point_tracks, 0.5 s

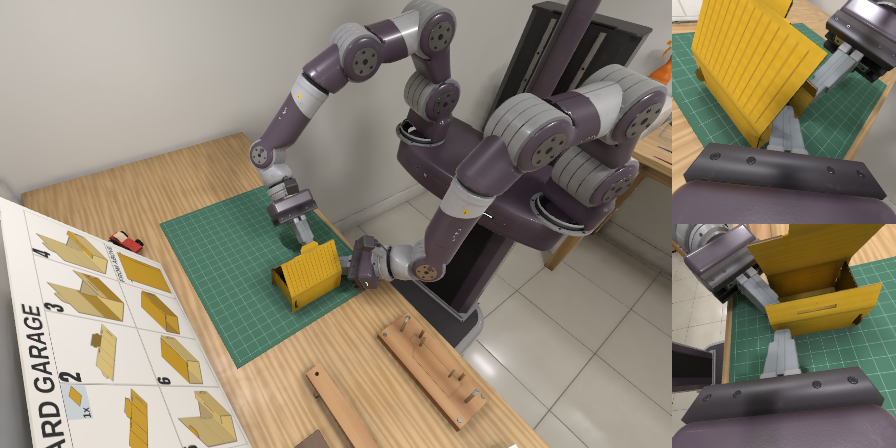R -58 53 768, 41 91 5, -80 38 -46, 0. L -25 93 752, -90 11 43, 21 -75 62, 0. Base. Camera 621, 8 -70 -71
0: (286.6, 197.2, 0.762)
1: (312.7, 244.8, 0.773)
2: (305.2, 248.5, 0.763)
10: (375.8, 262.5, 0.700)
11: (324.6, 262.0, 0.758)
12: (322.5, 269.7, 0.746)
base: (0.000, 0.000, 0.000)

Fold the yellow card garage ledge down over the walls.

0: (280.5, 191.6, 0.772)
1: (310.3, 236.0, 0.759)
2: (302.5, 239.8, 0.750)
10: (375.0, 264.6, 0.706)
11: (325.1, 264.8, 0.767)
12: (323.0, 272.6, 0.755)
